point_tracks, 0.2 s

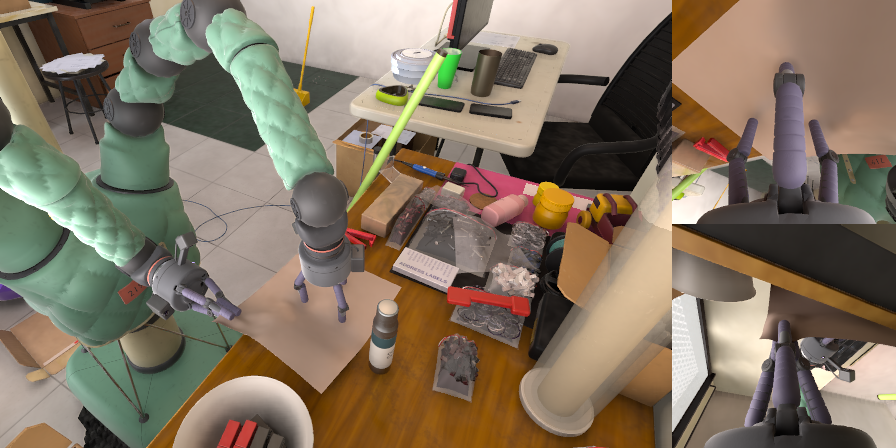R -174 150 649, 84 36 -40, 32 24 91, 3. L -11 136 717, 5 70 72, -53 62 -57, 80. Camera 582, 0 -76 -65
0: (180.4, 282.7, 0.697)
1: (225.9, 313.2, 0.638)
2: (234.0, 313.7, 0.660)
10: (324.6, 255.6, 0.631)
11: (313.7, 318.2, 0.688)
12: (343.2, 278.2, 0.745)

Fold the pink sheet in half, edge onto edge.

0: (182.6, 270.7, 0.686)
1: (232.1, 295.8, 0.630)
2: (237.3, 300.2, 0.647)
10: (326.5, 256.4, 0.636)
11: (315.1, 319.5, 0.690)
12: (343.6, 280.1, 0.749)
